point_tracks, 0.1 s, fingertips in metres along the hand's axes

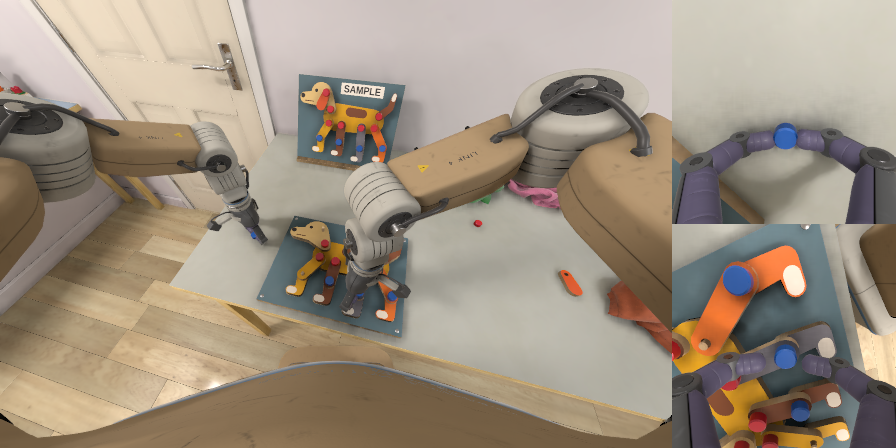R 55 156 517, 0 59 81, -61 64 -47, 31, tips 0 -24 130, 0 23 131. L -233 37 659, 0 59 80, -71 -57 42, 15, tips 0 18 129, 0 -14 130. Base. Head 0 53. Camera 551, 0 -59 -80
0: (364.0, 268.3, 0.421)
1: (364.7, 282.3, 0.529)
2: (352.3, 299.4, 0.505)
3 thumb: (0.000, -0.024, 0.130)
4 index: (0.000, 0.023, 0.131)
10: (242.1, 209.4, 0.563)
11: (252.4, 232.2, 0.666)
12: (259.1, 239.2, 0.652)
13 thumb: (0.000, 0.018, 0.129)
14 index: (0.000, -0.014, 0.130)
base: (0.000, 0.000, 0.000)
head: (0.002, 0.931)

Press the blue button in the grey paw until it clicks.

0: (367.7, 261.7, 0.421)
1: (367.7, 277.1, 0.530)
2: (355.5, 293.8, 0.506)
10: (242.2, 209.6, 0.563)
11: (253.8, 233.7, 0.664)
12: (257.7, 237.9, 0.655)
13 thumb: (0.000, 0.005, 0.123)
14 index: (0.000, 0.006, 0.118)
base: (0.000, 0.000, 0.001)
head: (0.004, 0.931)
